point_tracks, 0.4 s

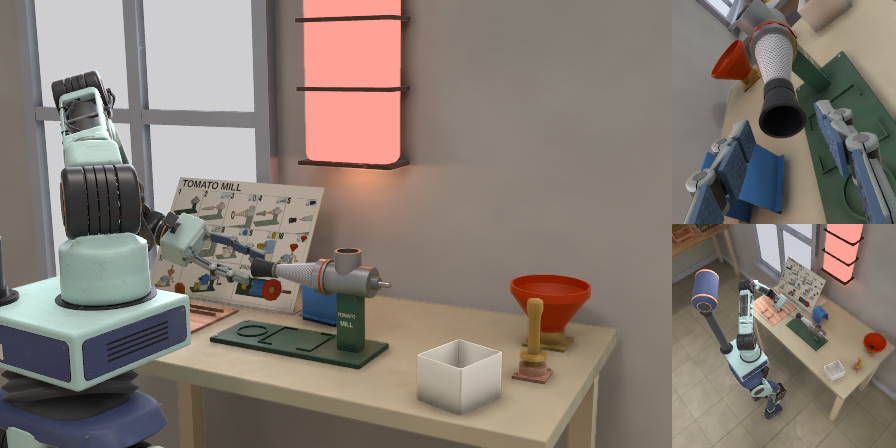R -183 86 1728, 91 34 -23, -40 65 -65, 59. Base. Camera 573, -1 -98 -20
0: (196.4, 244.1, 1.755)
1: (255.7, 251.5, 1.753)
2: (237.7, 277.2, 1.702)
base: (0.000, 0.000, 0.000)

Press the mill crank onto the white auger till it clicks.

0: (166.7, 230.5, 1.785)
1: (220.5, 250.6, 1.785)
2: (205.5, 266.5, 1.746)
